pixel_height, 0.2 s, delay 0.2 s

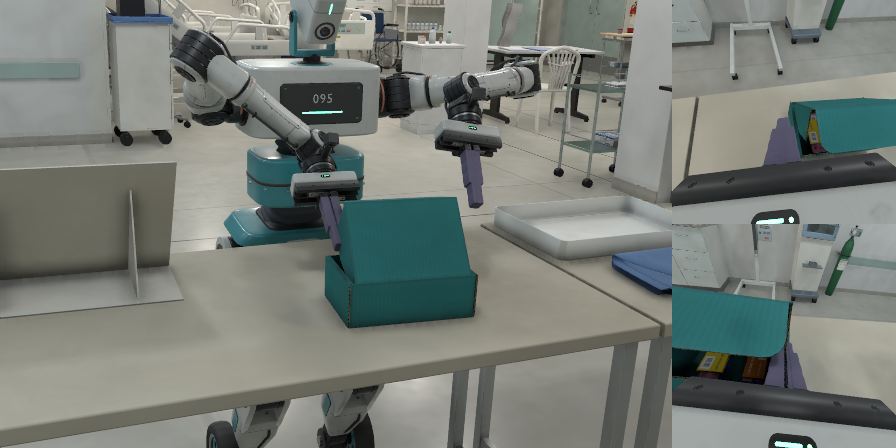R 23 480 1444, 23 53 -82, -97 2 -26, 2. L 287 411 1525, 7 74 -67, -95 -16 -27, 0. Base. Camera 607, 1 29 96, 100 -3 0

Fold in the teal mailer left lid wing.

R339242127500500499498 L473188235528511531500 B500500500
